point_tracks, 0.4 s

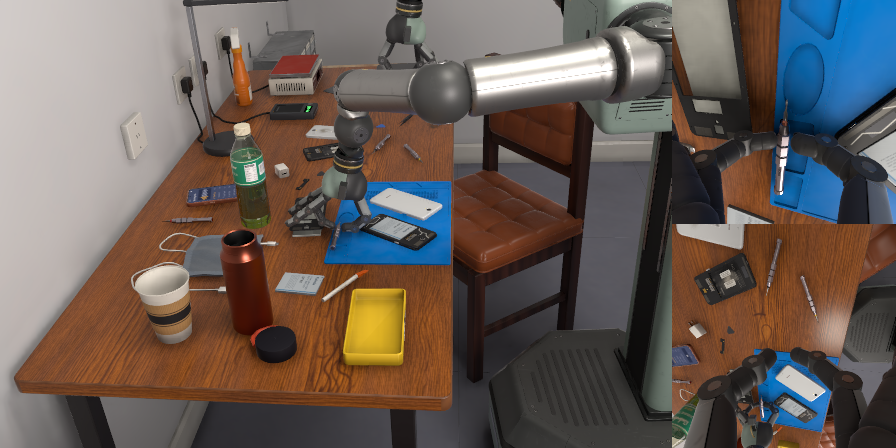R 150 -346 1703, -9 86 50, 100 10 0, 13, tips 0 -17 145, 23 102 129, 0 14 147, -23 102 129. L 4 12 1520, -13 85 51, 98 18 -5, 11, tips 0 15 129, 23 -103 129, 0 -14 131, -23 -100 131. Base. Camera 770, -8 -87 -49
0: (405.7, 25.3, 1.642)
1: (391.7, 75.5, 1.703)
2: (405.7, 76.9, 1.703)
3: (0.000, -0.017, 0.145)
4: (0.023, 0.102, 0.129)
5: (0.000, 0.014, 0.147)
6: (-0.023, 0.102, 0.129)
10: (344.6, 178.1, 1.459)
11: (344.2, 229.8, 1.520)
12: (329.6, 227.2, 1.521)
13: (0.000, 0.015, 0.129)
14: (0.023, -0.103, 0.129)
15: (0.000, -0.014, 0.131)
16: (-0.023, -0.100, 0.131)
base: (0.000, 0.000, 0.000)

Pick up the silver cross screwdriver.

0: (405.5, 25.3, 1.642)
1: (391.6, 75.5, 1.703)
2: (405.6, 76.9, 1.703)
3: (0.000, -0.017, 0.146)
10: (344.5, 178.3, 1.459)
11: (342.1, 229.6, 1.520)
12: (331.2, 227.6, 1.521)
13: (0.000, 0.011, 0.129)
15: (0.000, -0.010, 0.131)
16: (-0.023, -0.102, 0.130)
